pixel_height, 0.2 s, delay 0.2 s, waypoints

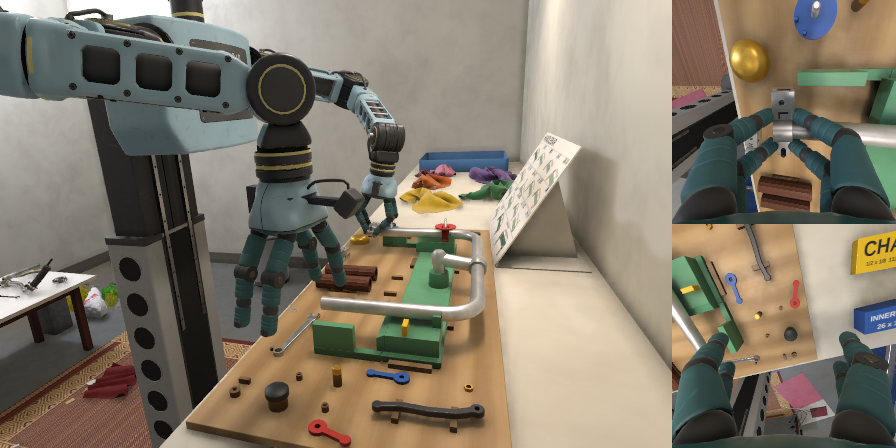R -58 199 438, -1 100 0, -54 0 -84, 112, tips 19 -66 131, 19 66 131, -19 66 131, -19 -66 131. L 77 286 995, -17 98 5, 93 18 -33, 15, tips 19 15 130, 19 -16 130, -19 -13 130, -19 12 130. Base. Camera 364, -2 26 96, 100 6 0

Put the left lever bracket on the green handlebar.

R294293165500500500500t500500500i500500500m500500500r500500500 L374227076498500491486t500477488i500537475m500533479r500471483 B500500500
